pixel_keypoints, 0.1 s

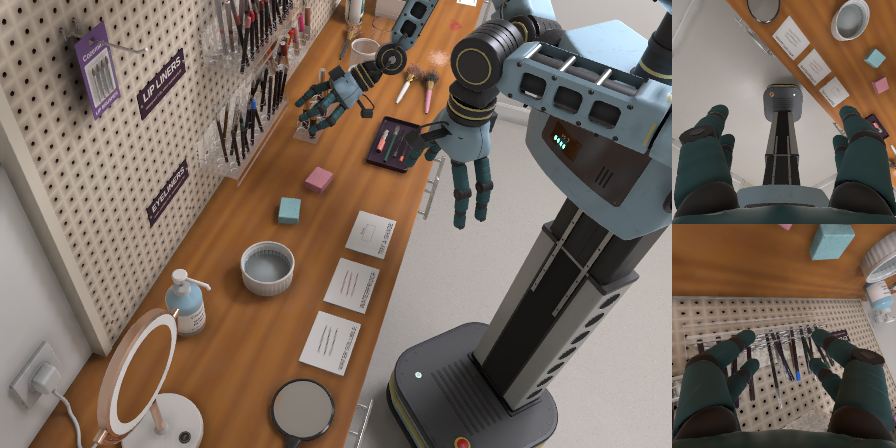R -64 -243 1294, -83 52 20, 16 57 -80, 58, tips 19 -37 131, 19 37 131, -19 37 131, -19 -37 131. L 160 -57 851, -9 65 76, -45 -70 55, 112, tips 19 66 131, 19 -66 131, -19 -66 131, -19 66 131. Camera 1009, 9 -65 -76

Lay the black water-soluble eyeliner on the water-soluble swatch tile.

R516296479468316490467343486t500500500i500500500m500500500r500500500 L628346500583398500633487500
